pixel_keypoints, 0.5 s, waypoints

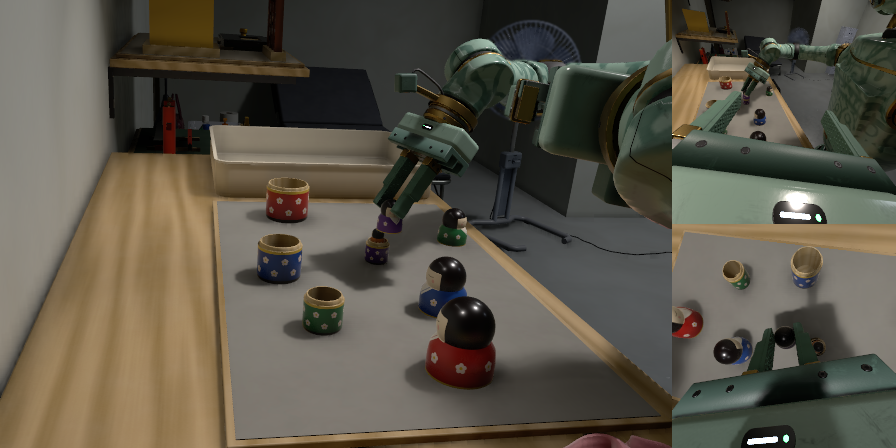R 74 -27 880, -56 83 -6, -57 -33 76, 27. L 187 -72 464, 15 -19 97, 97 21 -11, 110. Camera 367, 7 -94 -32

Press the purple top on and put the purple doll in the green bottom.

R620353554579462565570455541 L820358502857373502672318501
